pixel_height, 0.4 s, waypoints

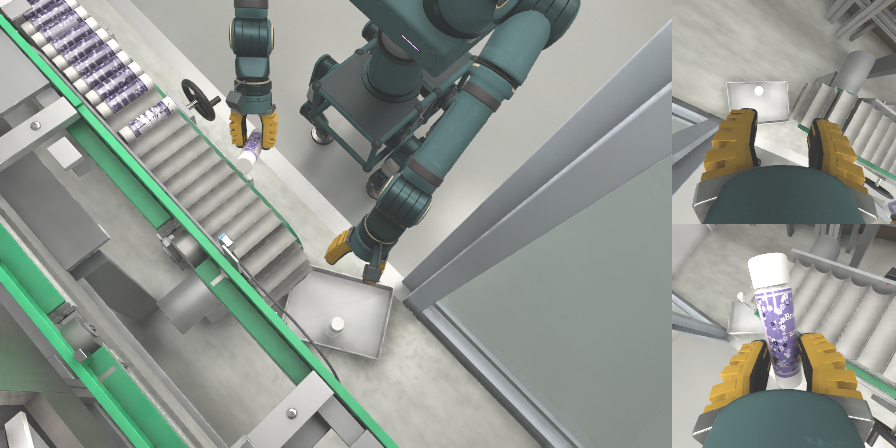R -62 952 489, 2 74 -67, -99 12 10, 31. L 128 932 237, -30 91 -30, -89 -15 42, 54. Camera 1359, 10 94 32, 99 -10 0

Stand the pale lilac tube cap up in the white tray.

R280145413477476506494 L335217480525501503499
